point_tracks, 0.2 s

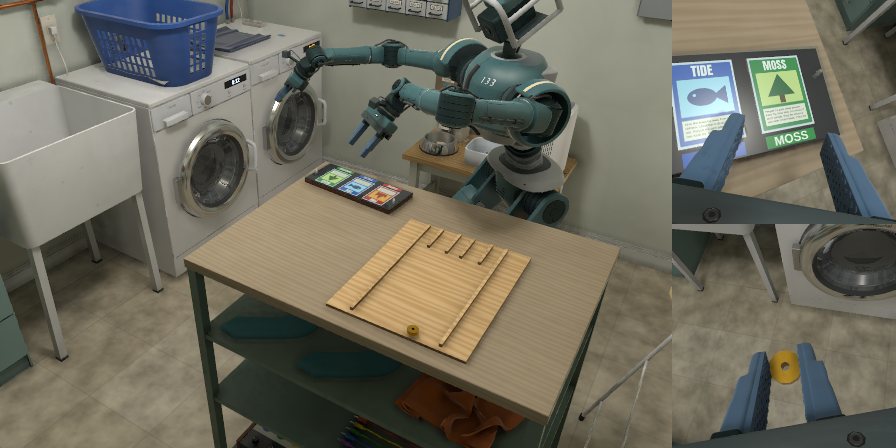R -205 -462 2218, -66 56 51, 17 -55 82, 22. L 65 -228 1803, -63 74 25, -46 -61 65, 60. Base. Camera 875, 1 -85 -53
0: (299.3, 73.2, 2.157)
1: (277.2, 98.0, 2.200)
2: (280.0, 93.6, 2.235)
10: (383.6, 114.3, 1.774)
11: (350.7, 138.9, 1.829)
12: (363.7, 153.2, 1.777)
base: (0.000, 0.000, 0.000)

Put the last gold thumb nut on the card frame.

0: (304.6, 77.8, 2.112)
1: (282.8, 104.0, 2.152)
2: (284.0, 100.4, 2.180)
10: (387.1, 122.9, 1.726)
11: (353.6, 149.3, 1.778)
12: (368.5, 163.5, 1.726)
